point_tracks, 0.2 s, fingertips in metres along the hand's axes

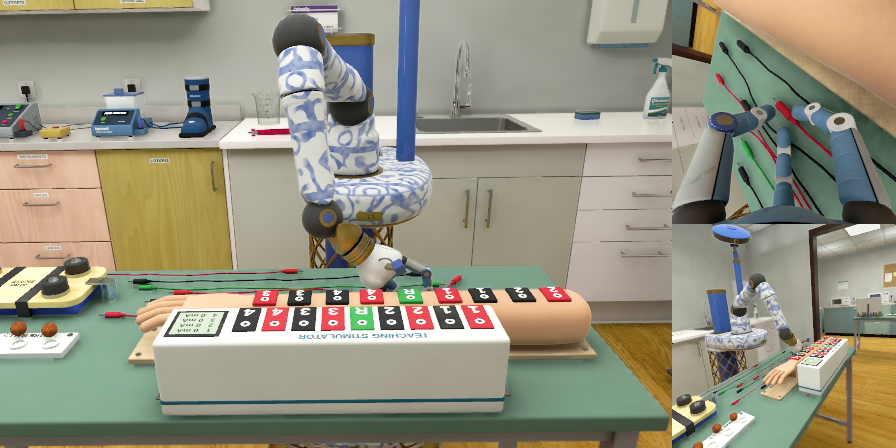R 161 150 980, 74 64 22, -68 69 26, 24, tips 0 -20 147, 17 9 147, -17 10 146. Base. Camera 1297, -2 -94 -34
0: (374.7, 263.1, 0.954)
1: (428.9, 295.2, 0.974)
2: (412.3, 310.2, 0.986)
3 thumb: (0.000, -0.020, 0.147)
4 index: (0.017, 0.009, 0.147)
5 middle: (-0.017, 0.010, 0.146)
base: (0.000, 0.000, 0.000)

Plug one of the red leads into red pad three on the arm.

0: (374.0, 265.1, 0.953)
1: (428.4, 297.1, 0.974)
2: (411.4, 312.3, 0.985)
4 index: (0.017, 0.010, 0.147)
5 middle: (-0.017, 0.010, 0.147)
